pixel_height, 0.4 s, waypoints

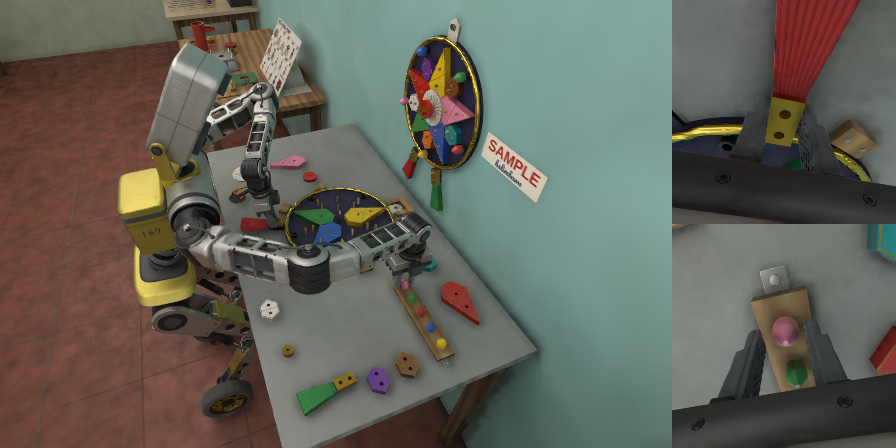R 188 857 645, 0 100 0, 93 0 36, 35. L -208 867 900, 16 99 1, -5 0 100, 25. Base. Camera 900, 0 70 71, 100 0 0

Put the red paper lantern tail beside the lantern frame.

R403282034 L272221025500501500498 B500500500
